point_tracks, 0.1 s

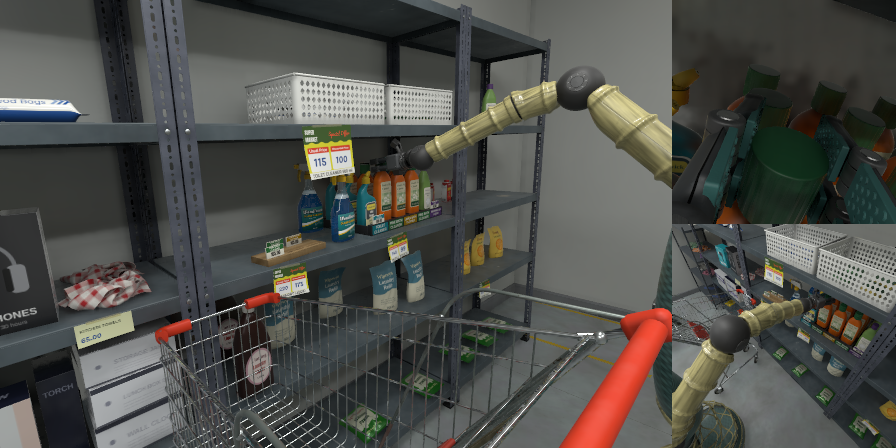R 171 -233 1504, -55 -2 83, 83 -15 54, 38. Base. Camera 709, -4 -98 -21
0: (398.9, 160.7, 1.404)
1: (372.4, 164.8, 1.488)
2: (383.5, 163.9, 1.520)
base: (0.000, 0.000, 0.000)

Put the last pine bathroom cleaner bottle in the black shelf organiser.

0: (398.9, 161.8, 1.405)
1: (376.1, 165.6, 1.500)
2: (380.0, 165.3, 1.511)
